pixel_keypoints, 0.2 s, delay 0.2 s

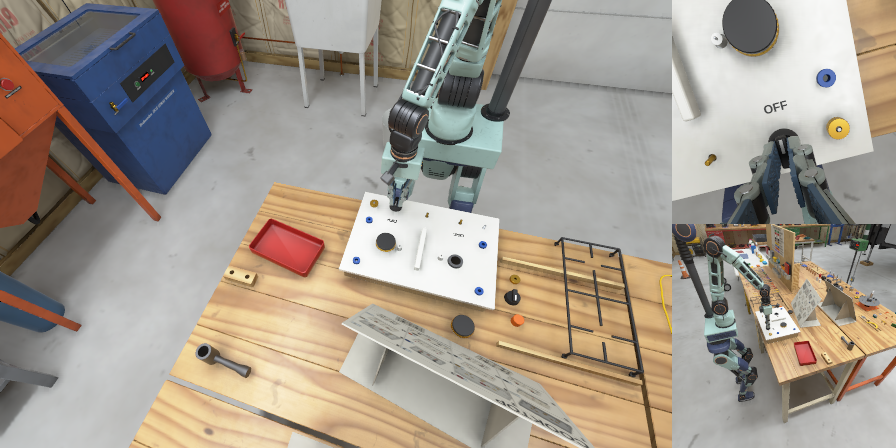R 175 -73 939, 7 56 83, -95 -22 22, 11. Base. Camera 1717, -6 -56 -82

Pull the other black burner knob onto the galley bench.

R556404465556452470548448468 B500500500
